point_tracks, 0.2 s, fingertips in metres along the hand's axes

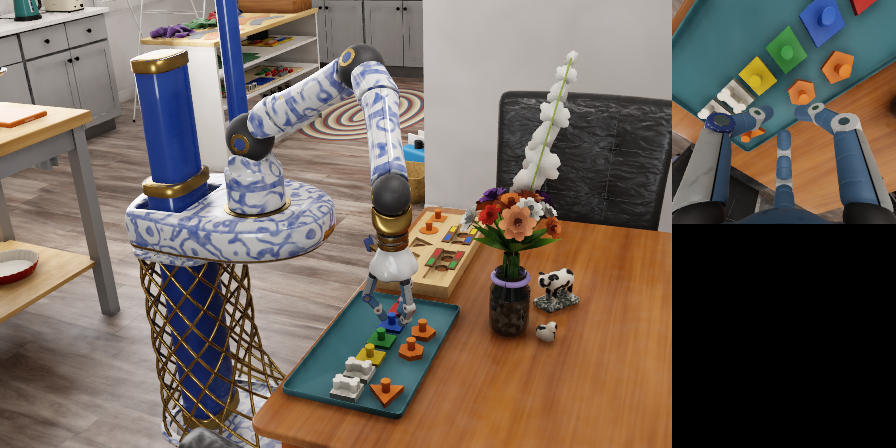R 115 174 1465, 6 91 42, 100 -4 -6, 29, tips 0 -23 147, 20 11 146, -19 11 147. Base. Camera 1604, -6 -91 -41
0: (392.3, 258.0, 1.415)
1: (381.7, 313.3, 1.466)
2: (407.1, 312.4, 1.463)
3 thumb: (0.000, -0.023, 0.147)
4 index: (0.020, 0.011, 0.146)
5 middle: (-0.019, 0.011, 0.147)
base: (0.000, 0.000, 0.000)

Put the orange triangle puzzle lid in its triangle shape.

0: (386.2, 275.8, 1.358)
1: (375.4, 332.4, 1.411)
2: (401.8, 332.6, 1.404)
3 thumb: (0.000, -0.022, 0.147)
4 index: (0.020, 0.012, 0.146)
